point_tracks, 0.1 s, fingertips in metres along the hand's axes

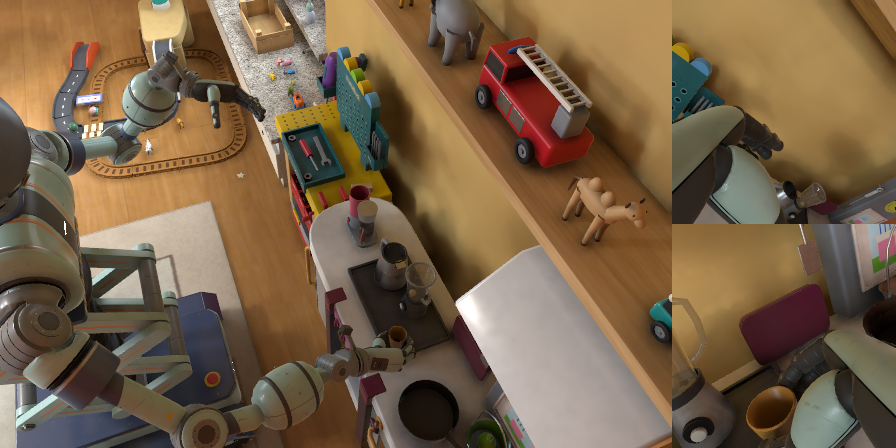R 154 288 1367, 32 -25 91, 93 29 -24, 35, tips 16 19 125, 24 71 126, 6 69 125, -10 43 56. L -229 -252 1291, 50 82 -29, -82 34 -46, 96, tips 15 12 123, 21 -106 124, 4 -106 125, -13 -107 122. Camera 1318, 0 -59 -80
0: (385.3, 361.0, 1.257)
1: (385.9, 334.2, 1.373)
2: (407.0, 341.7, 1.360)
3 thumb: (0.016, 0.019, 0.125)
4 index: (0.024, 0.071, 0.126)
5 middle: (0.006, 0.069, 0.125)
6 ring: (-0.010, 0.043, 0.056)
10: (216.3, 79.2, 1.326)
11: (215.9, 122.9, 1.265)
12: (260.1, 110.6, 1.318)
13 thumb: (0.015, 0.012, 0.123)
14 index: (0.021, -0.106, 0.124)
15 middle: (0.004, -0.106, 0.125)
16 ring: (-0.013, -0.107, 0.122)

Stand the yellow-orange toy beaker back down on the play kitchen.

0: (385.1, 361.6, 1.259)
1: (388.5, 335.9, 1.374)
2: (404.0, 341.4, 1.364)
3 thumb: (0.016, 0.027, 0.124)
4 index: (0.023, 0.067, 0.125)
5 middle: (0.006, 0.065, 0.124)
10: (216.3, 79.2, 1.326)
11: (215.9, 122.9, 1.265)
12: (260.2, 110.6, 1.318)
